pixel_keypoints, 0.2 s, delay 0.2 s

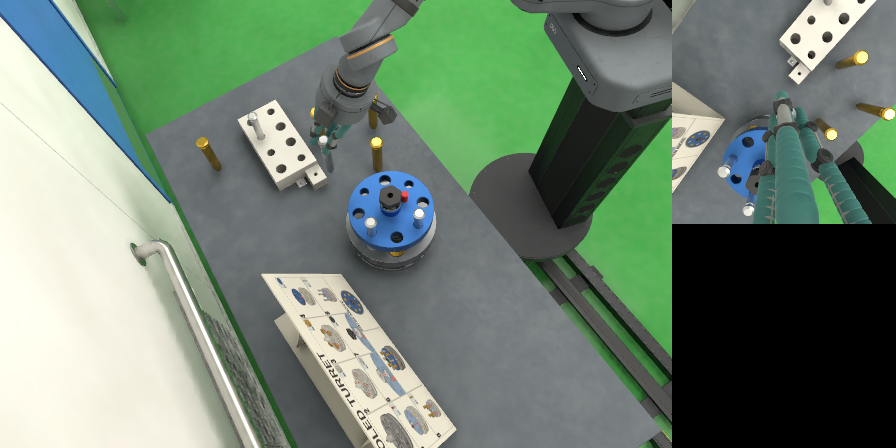R -27 -173 1034, -26 37 89, -41 -88 24, 23. Base. Camera 1122, -11 -42 -90

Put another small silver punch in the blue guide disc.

R536352455520409463515387461 B500500500
